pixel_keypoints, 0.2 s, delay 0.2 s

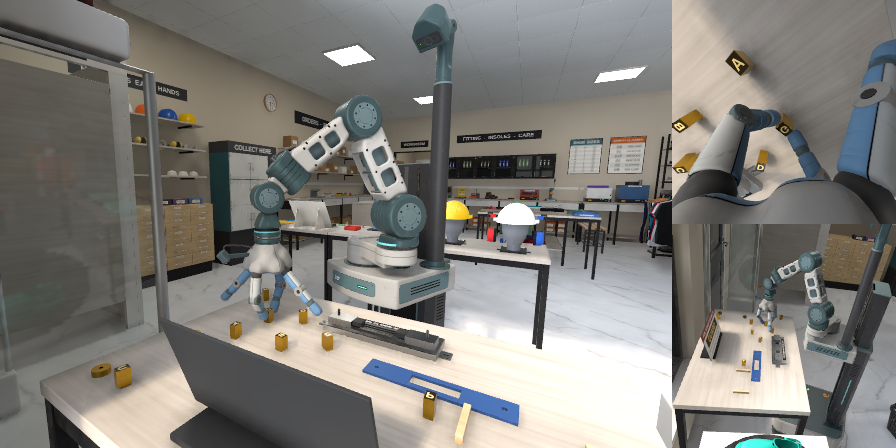R -158 200 744, -1 99 12, 35 -11 93, 21, tips 0 -19 158, 124 0 138, 0 21 158, -124 0 138. Base. Camera 324, 1 -99 -12

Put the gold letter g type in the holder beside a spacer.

R431551500429628513435623487t500508496i495500505m500487494r506500505 B500500500
